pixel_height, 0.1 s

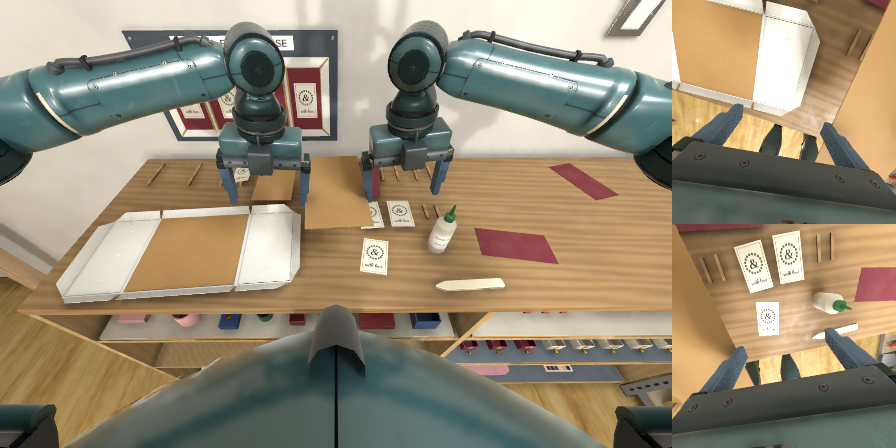R 119 295 348, 10 99 2, 99 -10 6, 109. L -118 294 332, -11 99 -1, 99 11 7, 109. Base. Head 0 48. Camera 488, 0 74 67, 100 0 0

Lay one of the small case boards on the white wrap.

R399189193500500501501 L269195194500500499501 B500530500 E500500
